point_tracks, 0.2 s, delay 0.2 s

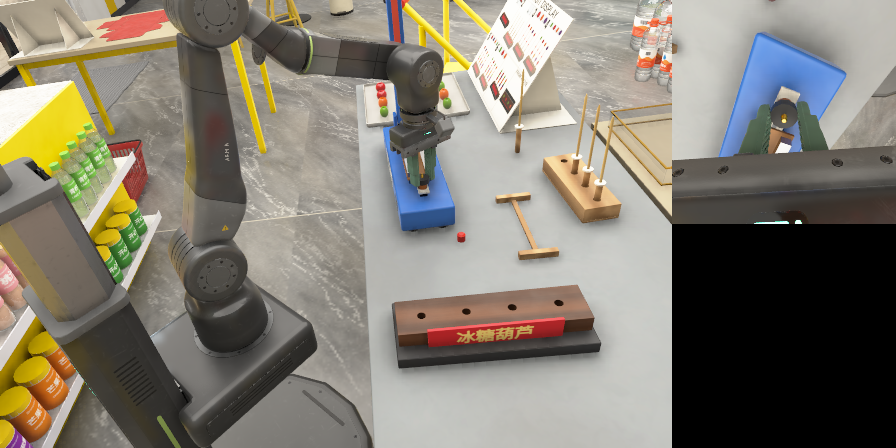R 175 -96 1025, 15 79 60, -86 40 -31, 26. Base. Camera 664, -15 -79 -60
0: (418.3, 121.5, 0.953)
1: (430.7, 171.1, 1.032)
2: (412.2, 179.6, 1.018)
base: (0.000, 0.000, 0.000)

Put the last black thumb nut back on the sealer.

0: (418.0, 122.2, 0.954)
1: (426.0, 176.2, 1.023)
2: (416.2, 175.7, 1.030)
